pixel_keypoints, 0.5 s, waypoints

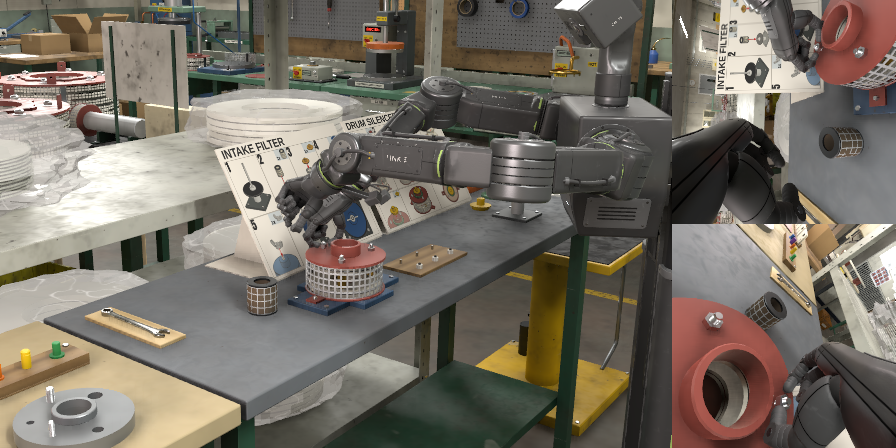R -26 47 1731, -8 89 45, -91 12 -40, 8, tips 14 25 90, 15 54 91, 5 37 58, -8 34 52, -18 33 46. L -85 10 1513, -55 83 5, 32 27 -91, 11, tips 15 -23 90, 15 -56 92, 6 -37 62, -8 -34 56, -18 -33 50. Base. Camera 614, 1 -96 -28

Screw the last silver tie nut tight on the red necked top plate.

R496450510486531503484535497t501504500i500496500m500499504r500500503l501499504 L488421500454510499449502502t499500500i499499500m500500500r500500499l500500500 B500500500
